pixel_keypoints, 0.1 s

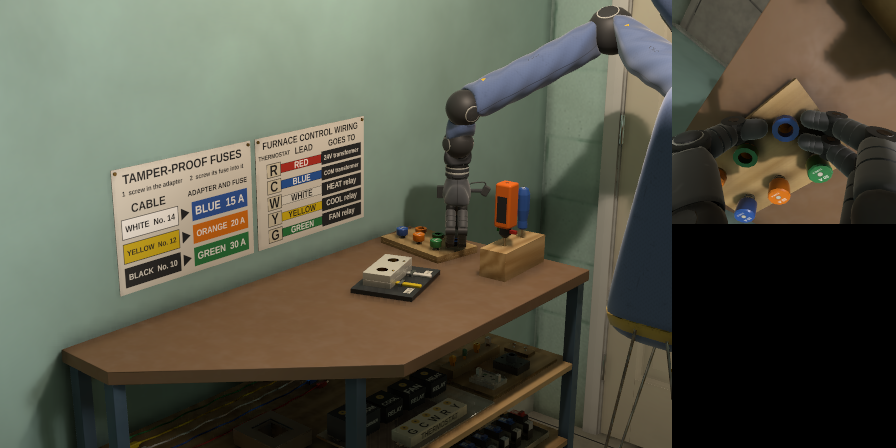R 307 50 2539, 1 96 29, -9 29 -95, 36, tips 0 -30 159, 15 28 160, -15 28 160. Camera 808, -1 -96 -29

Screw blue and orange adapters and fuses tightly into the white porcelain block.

R618460500617523498617532501t500506500i500495500m500495500
